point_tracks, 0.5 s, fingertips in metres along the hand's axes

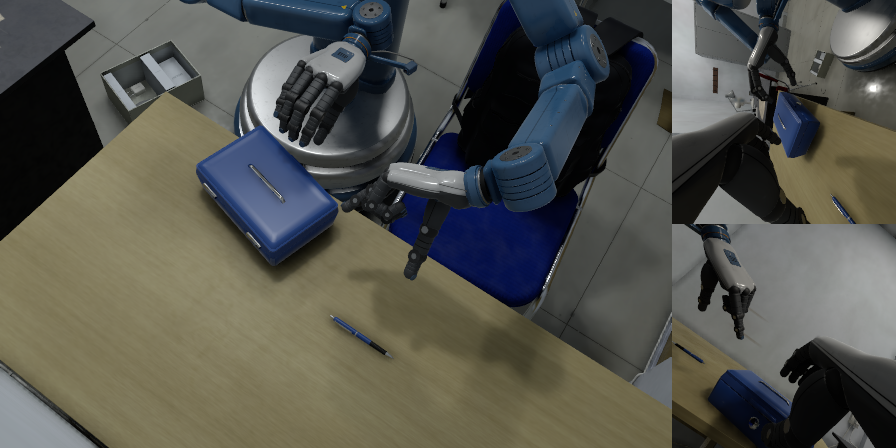R -48 -174 1308, -44 87 23, -28 11 -95, 87, tips 22 11 177, 30 119 178, 6 119 178, -18 120 173, -39 123 155. L 76 21 1153, -55 72 41, 64 69 -34, 99, tips 21 16 175, 22 -149 176, 9 -62 105, -14 -57 94, -30 -55 85. Camera 1177, 7 -48 -87
0: (337.5, 78.7, 1.281)
1: (318.7, 135.1, 1.359)
2: (301.4, 134.2, 1.257)
3 thumb: (0.022, 0.011, 0.177)
4 index: (0.030, 0.119, 0.178)
5 middle: (0.006, 0.119, 0.178)
6 ring: (-0.018, 0.120, 0.173)
7 little: (-0.039, 0.123, 0.155)
10: (420.8, 183.1, 1.104)
11: (402.2, 259.3, 1.133)
12: (356.3, 211.6, 1.174)
13 thumb: (0.021, 0.016, 0.175)
14 index: (0.022, -0.149, 0.176)
15 middle: (0.009, -0.062, 0.105)
16 ring: (-0.014, -0.057, 0.094)
17 little: (-0.030, -0.055, 0.085)

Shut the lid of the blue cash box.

0: (328.2, 36.0, 1.276)
1: (312.2, 95.9, 1.371)
2: (287.8, 89.4, 1.234)
3 thumb: (0.021, -0.008, 0.177)
4 index: (0.030, 0.140, 0.178)
5 middle: (0.006, 0.140, 0.178)
6 ring: (-0.018, 0.141, 0.173)
7 little: (-0.039, 0.141, 0.149)
10: (420.3, 184.1, 1.104)
11: (401.8, 260.1, 1.133)
12: (355.9, 212.4, 1.174)
17 little: (-0.030, -0.056, 0.084)
